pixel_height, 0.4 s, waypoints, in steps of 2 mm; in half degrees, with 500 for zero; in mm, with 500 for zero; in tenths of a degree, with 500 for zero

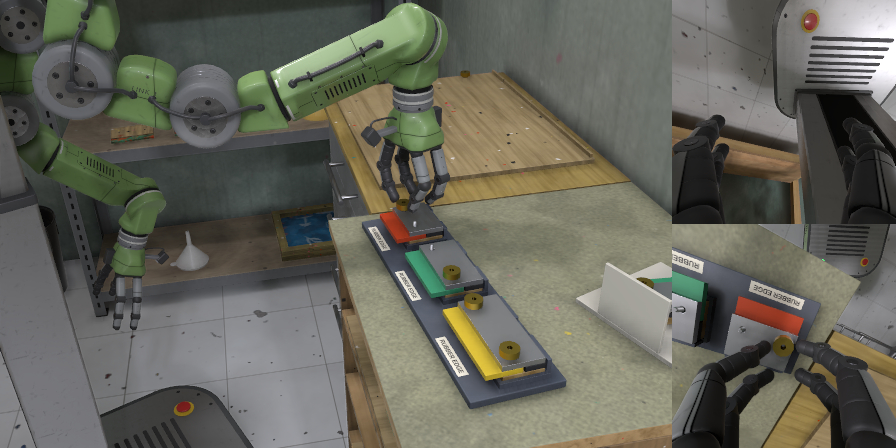R 94 538 1004, 0 100 0, -58 0 81, 27, tips 19 -22 147, 18 22 147, -18 20 146, -18 -20 146. L -525 913 1255, -36 91 -22, 53 0 -85, 126, tips 18 74 147, 18 -74 147, -18 -74 147, -18 74 147. Base. Camera 1465, -3 50 86, 100 5 0

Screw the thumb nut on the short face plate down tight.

R403192464501400499499t500500500i500499500m500501500r500499501 L114305276500500500500 B501500500
